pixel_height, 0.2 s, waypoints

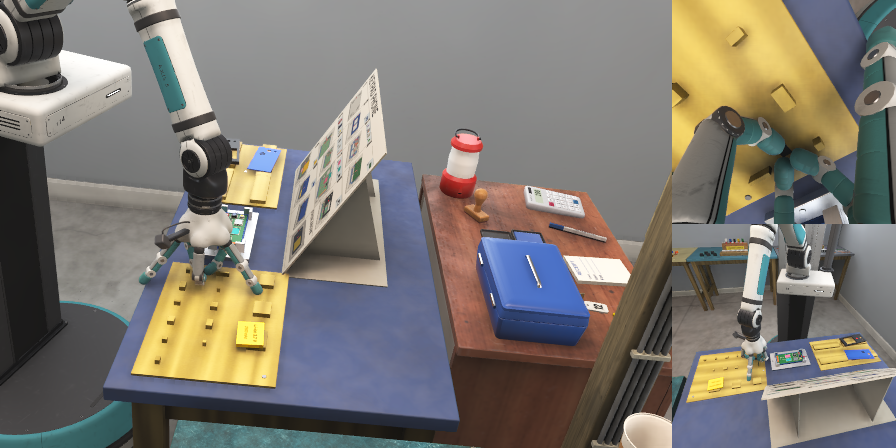R -160 787 1085, 0 100 -3, 2 3 100, 11, tips 0 -13 132, 102 -33 139, 8 11 132, -8 12 132, -106 -34 135. Base. Camera 786, 6 51 86, 99 -12 0

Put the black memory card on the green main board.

R202275001500500501489t500502499i502499498m499498499r501498499l504502503 B500500500
